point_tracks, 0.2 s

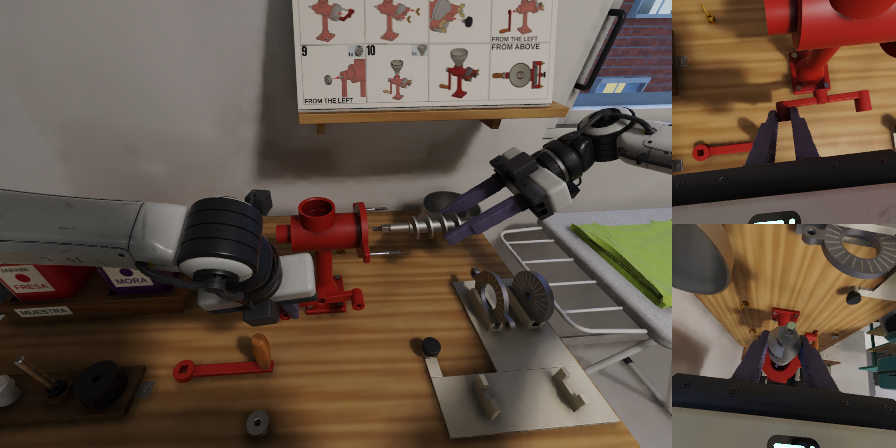R 196 5 517, -78 53 34, 7 62 -78, 45. L -83 141 474, 5 49 87, 99 -13 2, 20. Base. Head -6 38. Camera 478, 0 -79 -61
0: (512.9, 187.3, 0.476)
1: (439.4, 215.0, 0.543)
2: (453.1, 237.9, 0.492)
10: (264.4, 288.3, 0.369)
11: (296.0, 308.6, 0.474)
12: (271.2, 312.1, 0.473)
base: (0.000, 0.000, 0.000)
head: (-0.099, 0.660)

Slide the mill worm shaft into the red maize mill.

0: (514.6, 187.2, 0.474)
1: (441.4, 216.2, 0.536)
2: (453.1, 235.7, 0.493)
10: (291.9, 314.5, 0.365)
11: (310.0, 327.3, 0.472)
12: (297.0, 328.7, 0.471)
head: (-0.099, 0.662)
